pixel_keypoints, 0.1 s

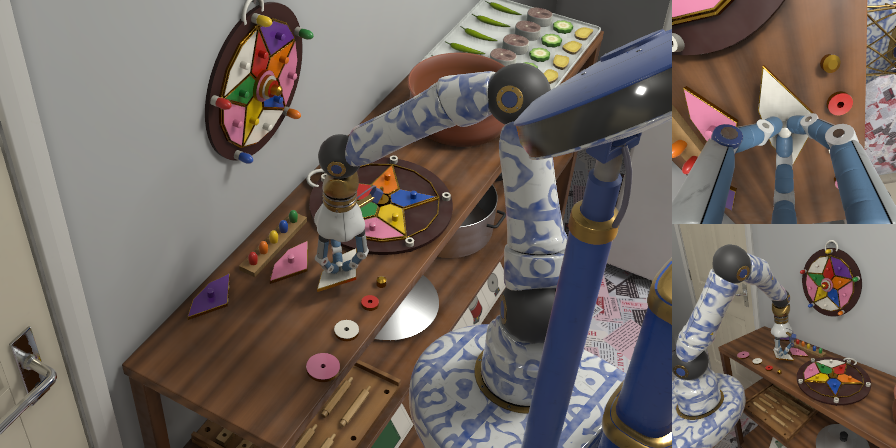R 6 72 1809, 0 74 67, 22 66 -72, 8, tips 0 -11 146, 11 6 146, -11 7 146. Base. Camera 2179, 0 -73 -68

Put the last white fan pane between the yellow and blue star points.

R514458500515525499513536501t500511495i487493493m513491492 B500500500
